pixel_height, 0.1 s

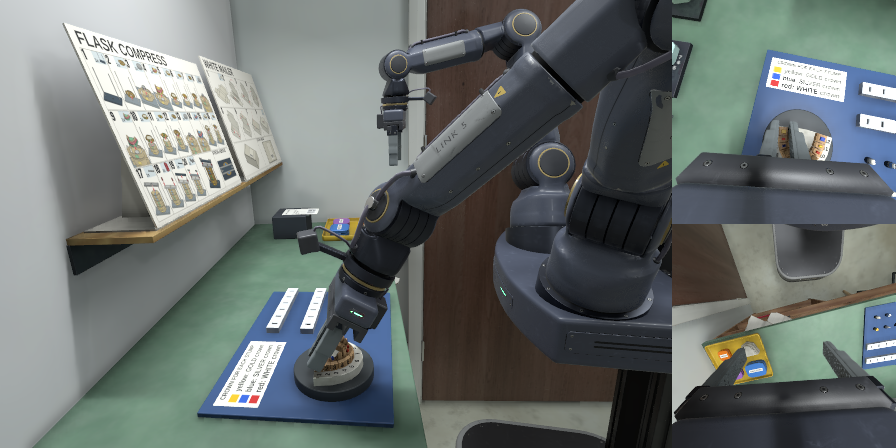R 150 110 1000, 0 100 0, -23 0 -97, 110. L -40 311 451, -50 86 0, 1 0 100, 14. Camera 368, -1 27 96, 100 5 0

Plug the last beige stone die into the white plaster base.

R394157258 L317355056500500499515
